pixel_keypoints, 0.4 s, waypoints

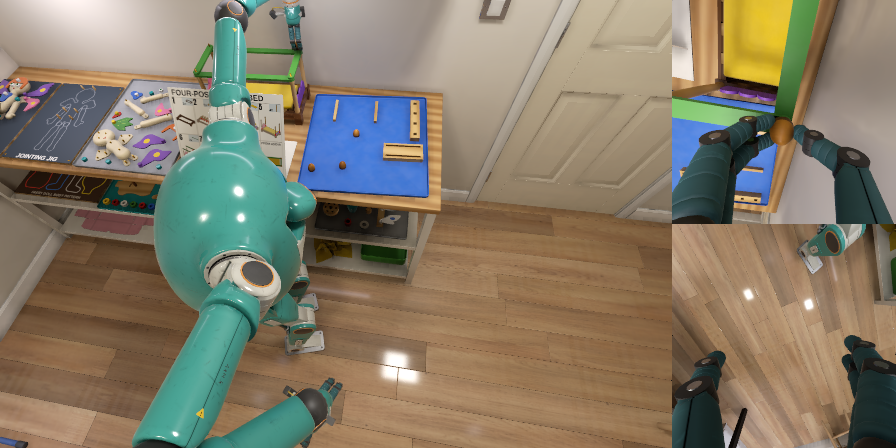R -37 464 845, 6 50 87, 48 -77 41, 126, tips 0 -75 146, 12 74 147, -12 74 147. L -146 -693 1320, 6 51 86, 1 -86 51, 17, tips 0 17 145, 12 -18 146, -12 -17 146. Base. Camera 1024, -5 -51 -86

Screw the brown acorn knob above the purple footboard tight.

R479777500i500500500m500500500 L457182500465228495460232505t500489496i500508498m500508497 B500500500
